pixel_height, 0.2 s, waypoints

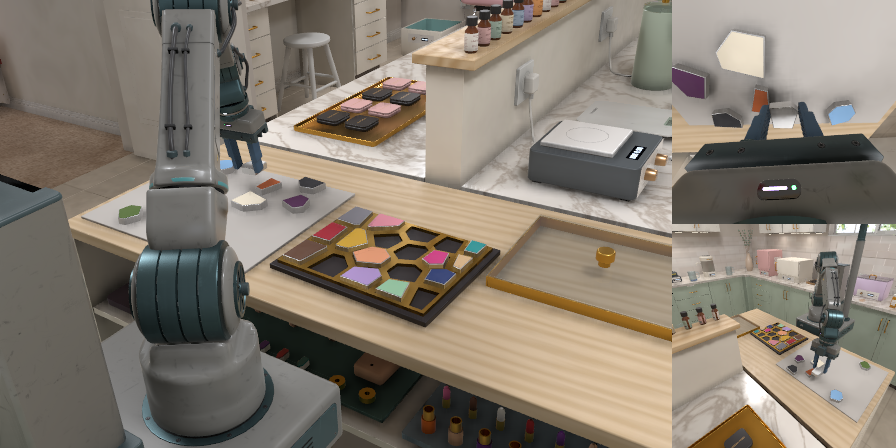R -208 549 1296, 10 98 19, -87 -1 49, 40. Camera 609, -3 47 88, 100 5 0

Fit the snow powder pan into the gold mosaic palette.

R288177060499500500461
